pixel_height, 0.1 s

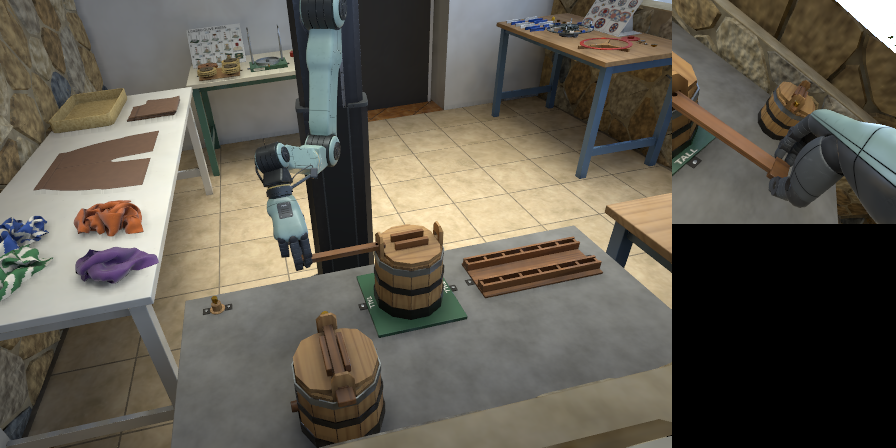R -147 724 930, 2 100 1, 22 1 -98, 28, tips 19 29 149, 31 76 150, 8 76 149, -13 51 67. Base. Camera 935, -4 56 83, 100 8 0

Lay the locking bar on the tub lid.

R310255212500500500485t503532489i498484495m499485494r500499501
